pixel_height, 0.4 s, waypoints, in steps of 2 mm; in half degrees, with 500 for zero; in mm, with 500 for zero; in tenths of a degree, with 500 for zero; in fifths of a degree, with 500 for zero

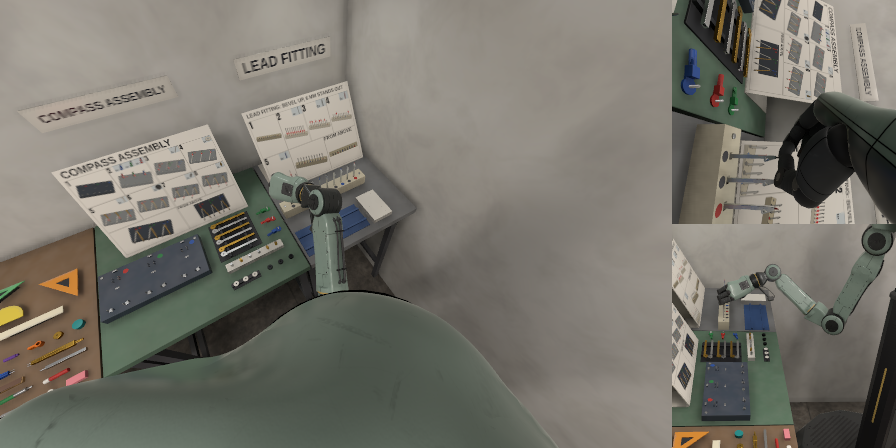R -165 620 567, -6 64 77, -98 -20 9, 0, tips 21 49 129, 26 60 130, 8 53 85, -13 49 75. Base. Head 14 56. Camera 1532, 0 83 56, 100 0 0

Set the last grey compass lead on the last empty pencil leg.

R287186455507500504500t502504499i500497499m500500500r500500500 B500500500
